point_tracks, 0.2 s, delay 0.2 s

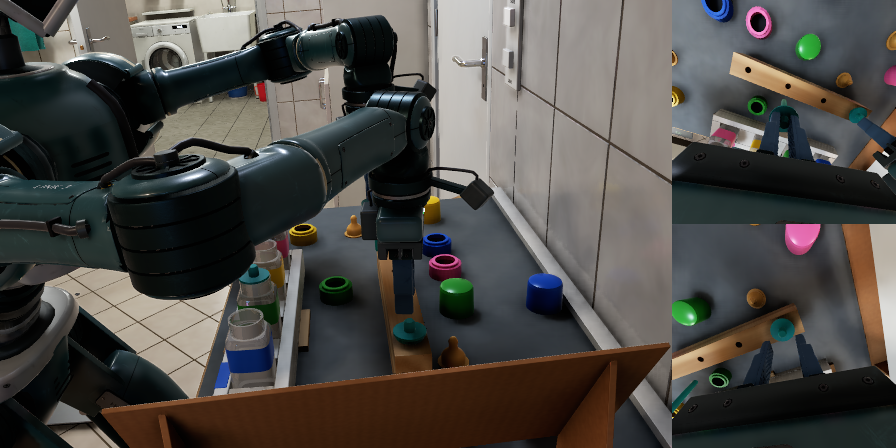R 82 83 724, 8 92 39, -15 40 -90, 33. L 55 -43 867, 9 92 39, 16 37 -91, 13. Base. Camera 509, -8 -92 -39
0: (400.3, 198.7, 0.677)
1: (405.0, 282.3, 0.748)
2: (402.9, 304.8, 0.700)
10: (368.6, 108.9, 0.821)
11: (376.7, 196.6, 0.852)
12: (371.7, 189.0, 0.882)
base: (0.000, 0.000, 0.000)

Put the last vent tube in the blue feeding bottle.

0: (403.8, 201.1, 0.681)
1: (408.7, 284.1, 0.752)
2: (406.8, 306.6, 0.704)
10: (295.9, 87.8, 0.814)
11: (306.9, 176.9, 0.845)
12: (303.7, 170.5, 0.874)
